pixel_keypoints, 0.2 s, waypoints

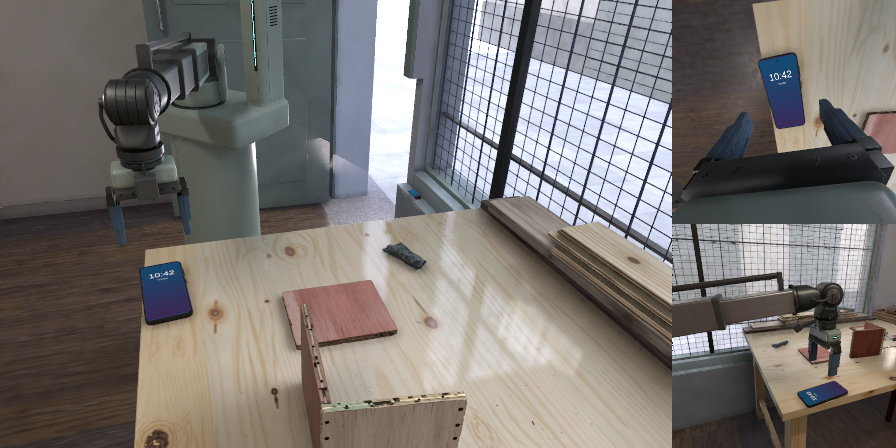R -307 10 869, -2 87 49, 93 -16 33, 94. Camera 559, 2 -87 -49

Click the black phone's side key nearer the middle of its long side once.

done
